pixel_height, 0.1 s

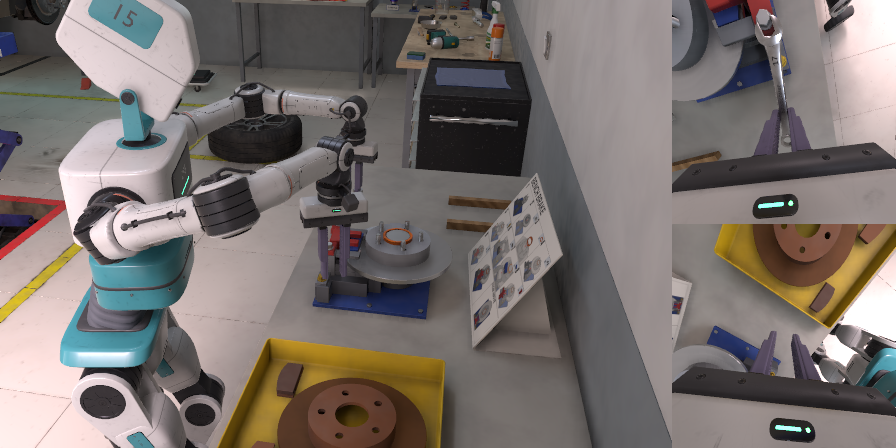R -3 696 1108, 0 100 0, -97 0 -22, 28. L 50 771 1624, 0 100 0, -94 0 33, 16. Base. Camera 909, 0 47 88, 100 0 0

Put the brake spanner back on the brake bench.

R333269213 L352196138499499500484 B500500500
